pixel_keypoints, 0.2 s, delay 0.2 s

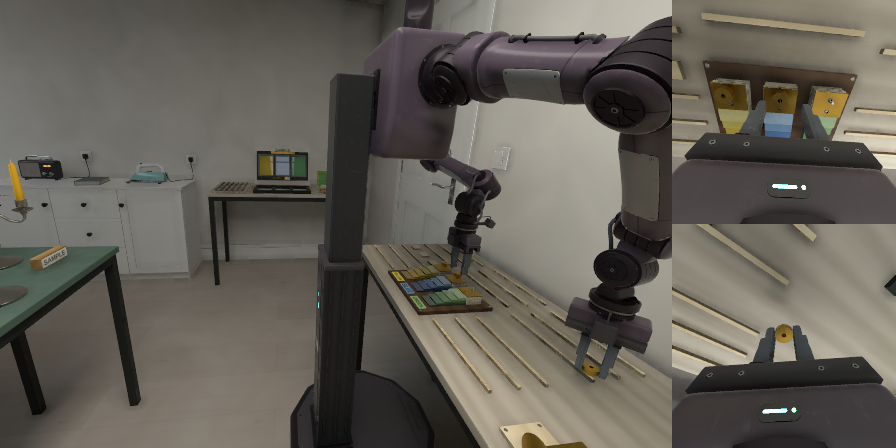R 493 274 586, -4 96 29, 72 22 -66, 25. L 396 139 980, -4 96 29, 16 29 -94, 51. Base. Camera 478, 4 -96 -28

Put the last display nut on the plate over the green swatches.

R744598583720675550735673608 L614500581613554588605544570 B500500500
